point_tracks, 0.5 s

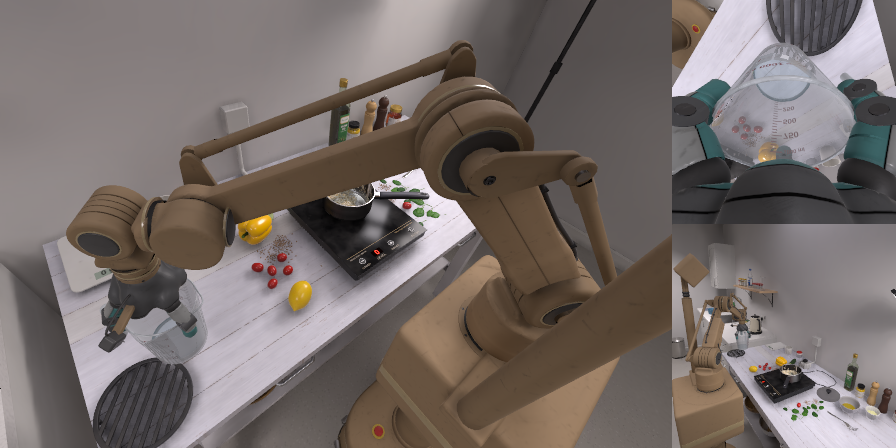R -304 148 549, -11 69 72, -85 -44 29, 108, tips 0 -65 119, 56 32 119, -56 32 119. Camera 755, 9 -69 -72
0: (138.3, 267.3, 0.462)
1: (187.6, 327.2, 0.530)
2: (137.5, 288.8, 0.568)
3: (0.000, -0.065, 0.119)
4: (0.056, 0.032, 0.119)
5: (-0.056, 0.032, 0.119)

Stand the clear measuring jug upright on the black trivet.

0: (90.0, 327.6, 0.434)
1: (145.1, 380.3, 0.503)
2: (100.8, 341.1, 0.536)
3: (0.000, -0.040, 0.117)
4: (0.024, 0.014, 0.113)
5: (-0.024, 0.013, 0.113)
